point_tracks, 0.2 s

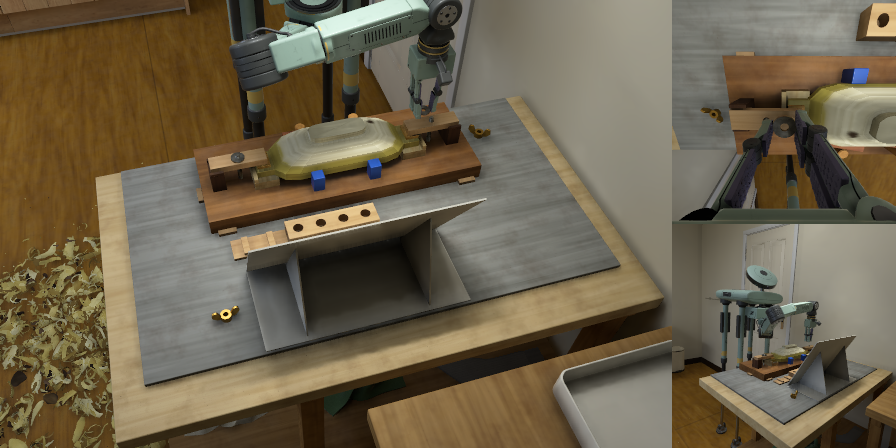R 195 -263 1435, -1 63 77, -96 21 -19, 28. Base. Camera 1120, 1 -63 -78
0: (430.2, 58.9, 1.342)
1: (433.4, 102.1, 1.439)
2: (413.2, 105.8, 1.430)
base: (0.000, 0.000, 0.000)

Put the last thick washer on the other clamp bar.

0: (438.2, 60.9, 1.365)
1: (440.2, 103.2, 1.462)
2: (422.4, 106.6, 1.455)
